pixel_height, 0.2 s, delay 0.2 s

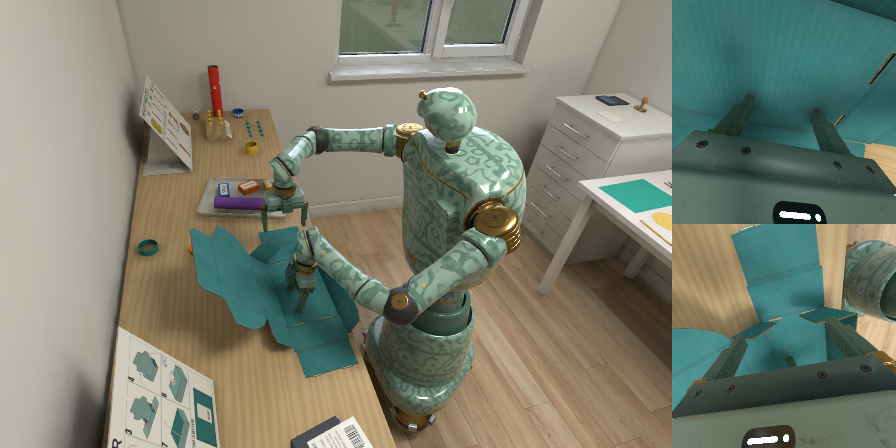R -107 837 1037, -1 100 0, 95 1 32, 110. L -61 956 846, -20 98 -7, 33 0 -94, 79. Base. Camera 972, 4 62 78, 100 -6 0

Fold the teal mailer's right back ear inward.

R281233114502500496500 L294299007500500499501 B500500500
